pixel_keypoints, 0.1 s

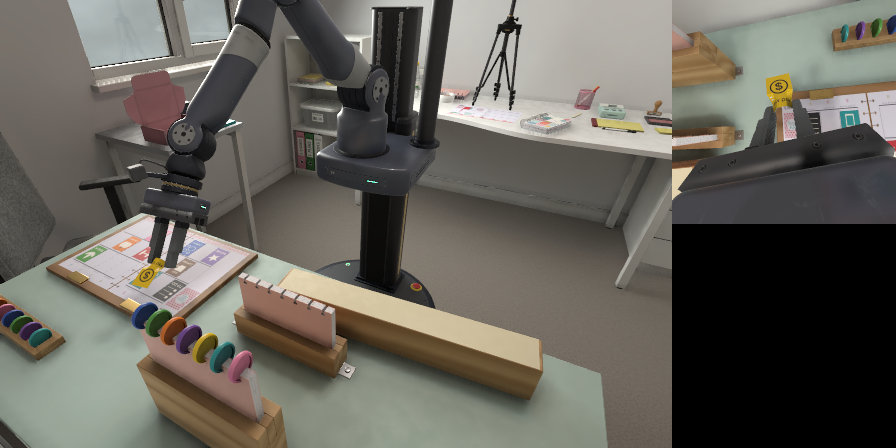R -312 64 643, -21 97 -8, -95 -18 27, 26. Base. Camera 1293, -1 -85 -53

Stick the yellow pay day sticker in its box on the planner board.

R330456549326551555307543556 B500500500
